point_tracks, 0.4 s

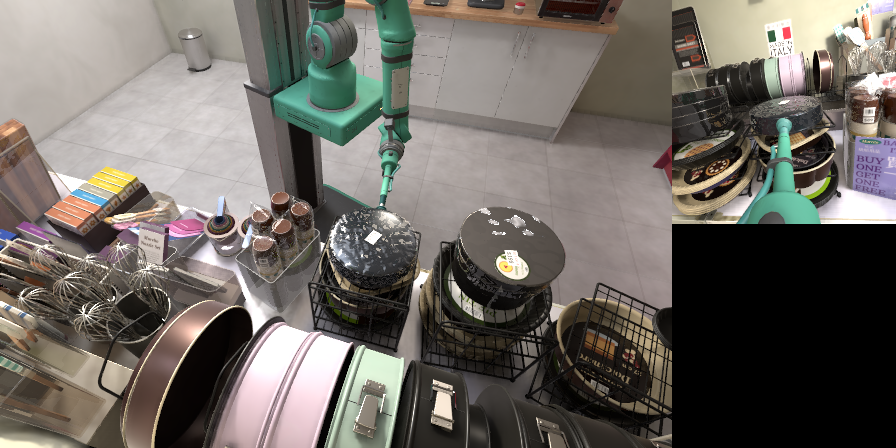R 110 -27 843, -21 80 -57, -98 -16 14, 0. Camera 1544, -1 -65 -76
0: (385.8, 176.9, 0.911)
1: (383.7, 212.8, 0.842)
2: (375.6, 211.5, 0.845)

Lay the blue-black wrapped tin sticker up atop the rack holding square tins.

0: (385.6, 177.7, 0.912)
1: (391.5, 215.0, 0.841)
2: (367.3, 211.1, 0.849)
